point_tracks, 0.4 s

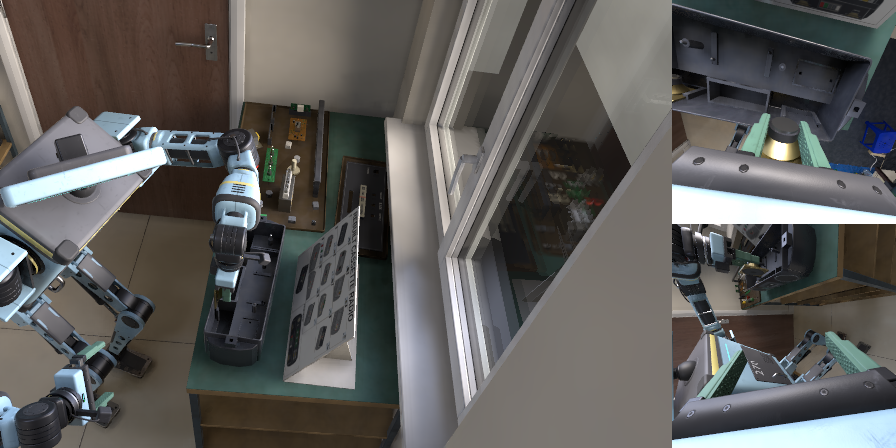R -504 319 1280, 18 -25 95, 6 97 24, 110. L -278 171 1541, -15 64 75, -10 75 -66, 39. Base. Camera 1461, 13 -65 -75
0: (67.3, 400.1, 1.166)
1: (96.6, 342.9, 1.265)
2: (106.1, 397.7, 1.296)
10: (228.5, 261.3, 1.451)
11: (225.3, 298.2, 1.521)
12: (230.3, 279.5, 1.560)
base: (0.000, 0.000, 0.000)

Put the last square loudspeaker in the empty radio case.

0: (67.2, 400.0, 1.166)
1: (96.5, 342.8, 1.265)
2: (106.0, 397.6, 1.296)
10: (224.6, 283.0, 1.444)
11: (222.0, 318.0, 1.516)
12: (226.4, 301.3, 1.551)
